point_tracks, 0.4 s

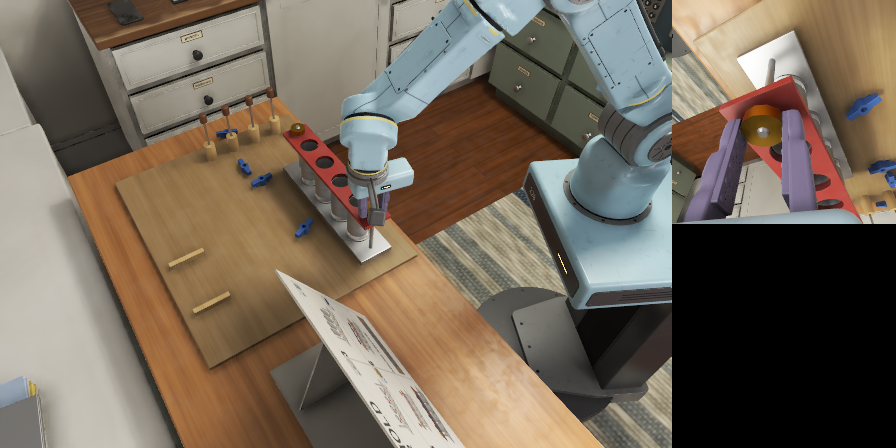R 52 -25 945, 2 64 77, -94 27 -21, 27. Camera 1703, -2 -65 -76
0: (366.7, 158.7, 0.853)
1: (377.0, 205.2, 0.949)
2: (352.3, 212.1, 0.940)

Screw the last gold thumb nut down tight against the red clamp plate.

0: (367.4, 153.4, 0.859)
1: (374.2, 207.9, 0.944)
2: (355.9, 199.3, 0.958)
